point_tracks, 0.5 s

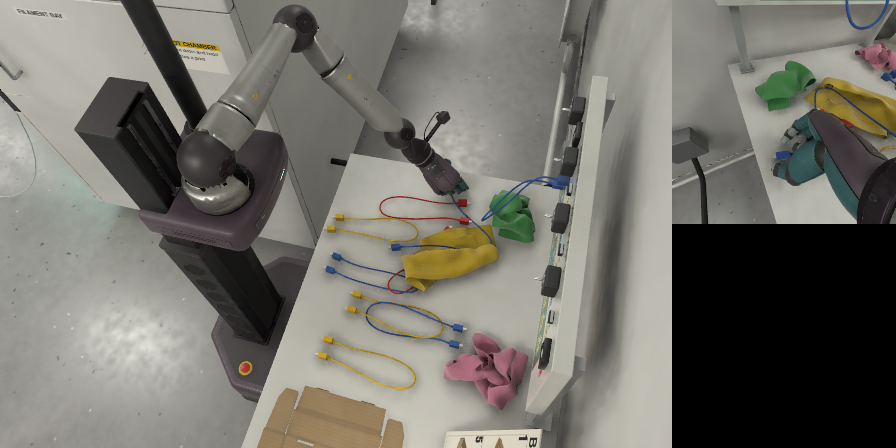R 327 -115 1488, 51 13 85, 49 77 -41, 17, tips 15 25 124, 16 69 125, 7 44 73, -10 40 64, -21 39 59. Base. Camera 1276, -14 -50 -85
0: (442.6, 169.9, 1.386)
1: (454.4, 174.4, 1.496)
2: (462.5, 184.5, 1.481)
3: (0.015, 0.025, 0.124)
4: (0.016, 0.069, 0.125)
5: (0.007, 0.044, 0.073)
6: (-0.010, 0.040, 0.064)
7: (-0.021, 0.039, 0.059)
base: (0.000, 0.000, 0.000)

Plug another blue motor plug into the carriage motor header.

0: (433.2, 174.3, 1.358)
1: (447.9, 174.1, 1.464)
2: (457.5, 183.3, 1.449)
4: (0.015, 0.069, 0.125)
5: (0.006, 0.044, 0.074)
6: (-0.010, 0.040, 0.066)
